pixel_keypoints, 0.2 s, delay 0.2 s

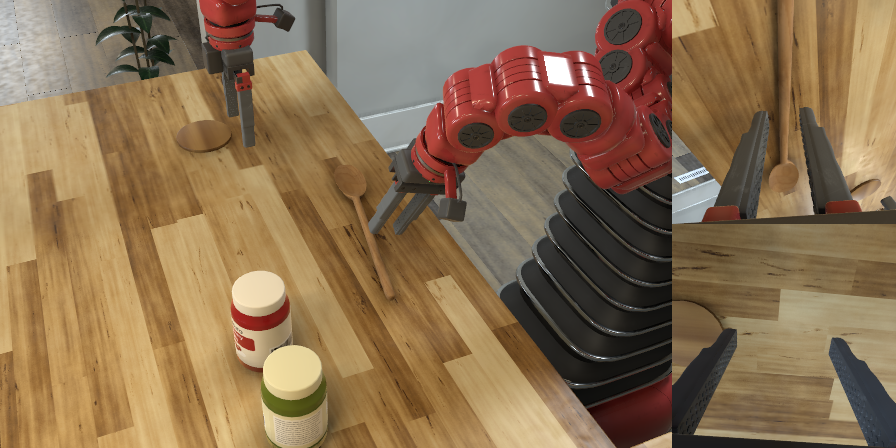R -146 -154 1141, 1 77 64, 36 60 -71, 80. L 71 1 1009, -35 55 76, -92 -3 -40, 26. Camera 703, -1 -77 -64

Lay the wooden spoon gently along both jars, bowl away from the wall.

R397245502396328502413377502 L589423503
